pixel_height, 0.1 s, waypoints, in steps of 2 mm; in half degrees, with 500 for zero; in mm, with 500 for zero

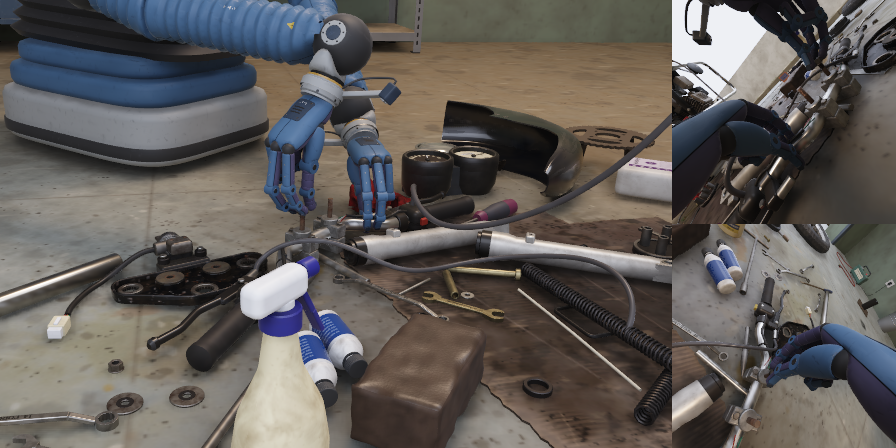R -36 341 952, 6 100 7, -72 9 -69, 9, tips 15 31 144, 24 54 142, 6 57 143, -9 33 63. L 65 408 1050, 11 90 -42, -23 44 87, 21, tips 14 -22 144, 23 -58 142, 7 -58 142, -9 -32 67. Camera 442, 1 37 93, 100 -3 0

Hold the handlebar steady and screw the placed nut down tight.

R306202050498574503491t500504500i500500500m500496499r500500501 L369221017500500500485t500490500i499504499m500504499r500499496
